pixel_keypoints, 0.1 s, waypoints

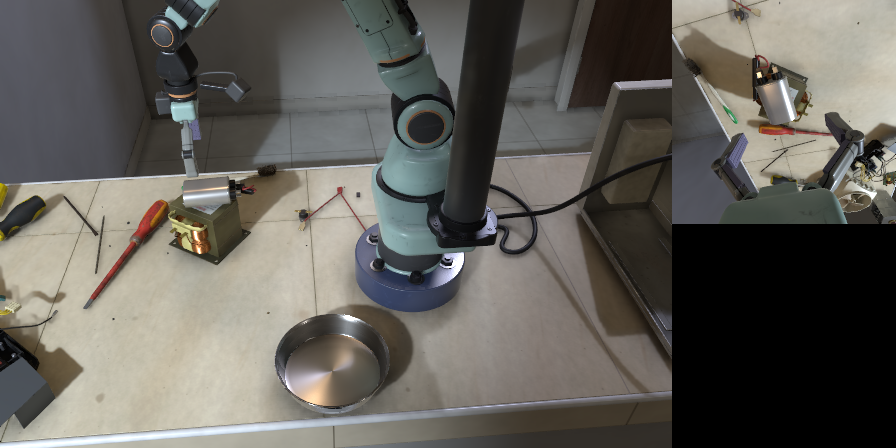R -215 -102 915, 1 77 64, 13 64 -76, 92. Camera 676, -1 -77 -64

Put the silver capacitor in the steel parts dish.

R351306522366382519363442522
